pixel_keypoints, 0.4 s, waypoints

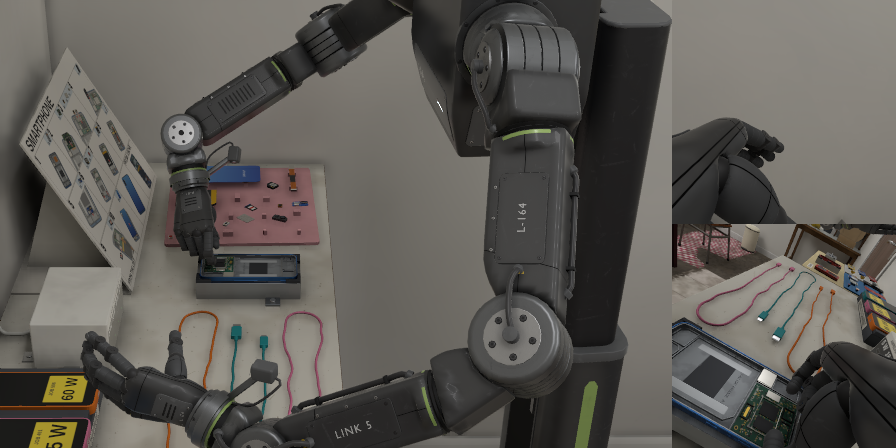R -195 54 1818, 24 85 47, 1 48 -88, 22, tips 13 15 90, 14 63 91, 5 37 61, -8 35 53, -18 33 48. L -226 130 1255, -42 -59 69, 85 0 52, 81, tips 13 10 103, 18 -89 104, 3 -89 105, -11 -90 102, -24 -88 86. Base. Camera 971, 3 -88 -48

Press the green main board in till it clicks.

R371443498382533497380550500t500501500i500499501m500500501r500499502l501500502 L333784500 B500500500
